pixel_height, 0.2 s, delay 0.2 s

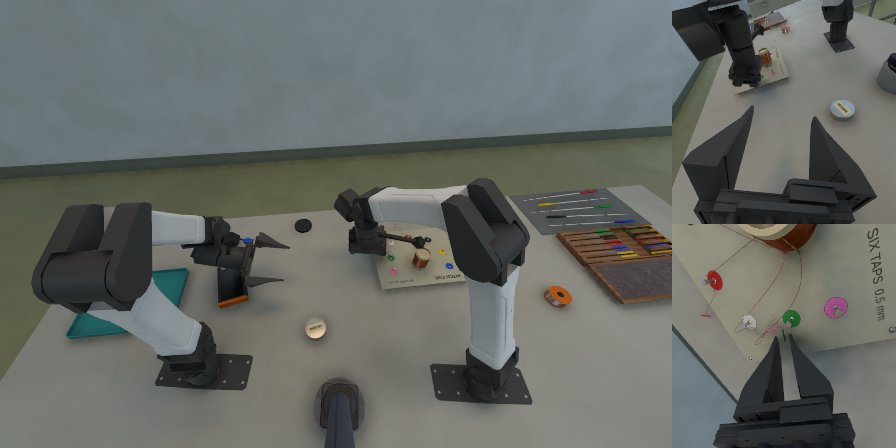R 140 619 462, 14 96 25, -10 27 -96, 15. L -128 516 351, 94 33 2, -12 42 -90, 75. Camera 645, 0 73 68, 100 0 0

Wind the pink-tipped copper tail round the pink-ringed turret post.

R382250026502500499500 L281262129500500500500
